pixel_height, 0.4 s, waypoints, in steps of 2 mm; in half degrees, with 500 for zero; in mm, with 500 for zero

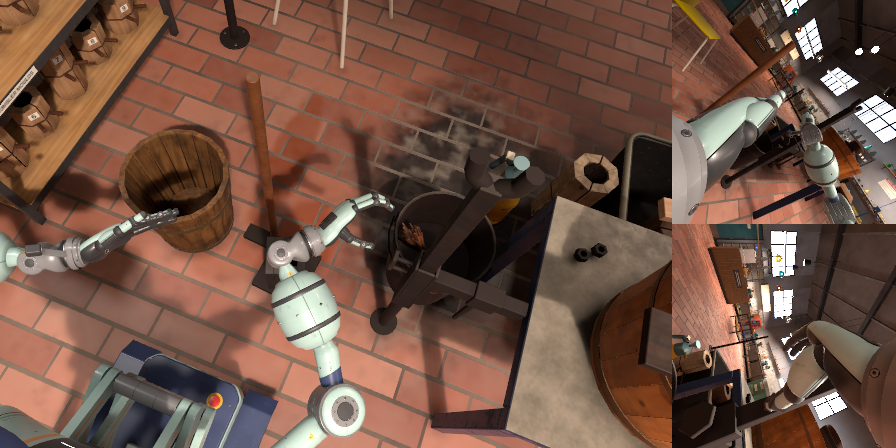R 151 937 399, 90 43 -2, 29 -58 76, 80, tips 15 -1 125, 21 95 125, 4 95 125, -13 95 122. L -309 919 310, 89 0 -45, -45 -3 -89, 28, tips 55 -104 75, 26 -140 101, 5 -154 102, -18 -145 97. Camera 1719, 6 92 39, 100 -7 0

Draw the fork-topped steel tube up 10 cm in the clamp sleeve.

R379238350454512482501t500500500m500500501r500500500 L149255400500500500501t500500500i501498497m500500500r500500500
